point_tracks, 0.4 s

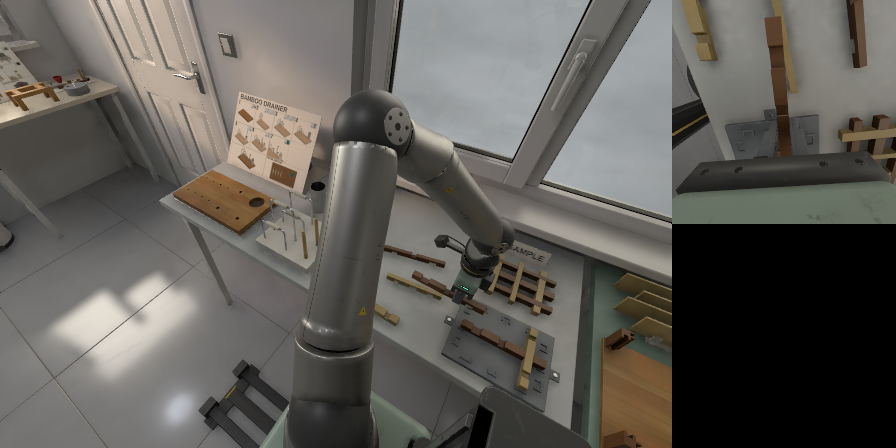R 310 181 741, 0 71 71, 58 -58 58, 15. Base. Camera 729, 0 -71 -70
0: (473.8, 265.8, 0.656)
1: (455.5, 299.7, 0.731)
2: (460.2, 289.8, 0.751)
base: (0.000, 0.000, 0.000)

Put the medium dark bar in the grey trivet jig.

0: (519.7, 305.5, 0.586)
1: (495.5, 336.2, 0.665)
2: (497.5, 329.2, 0.676)
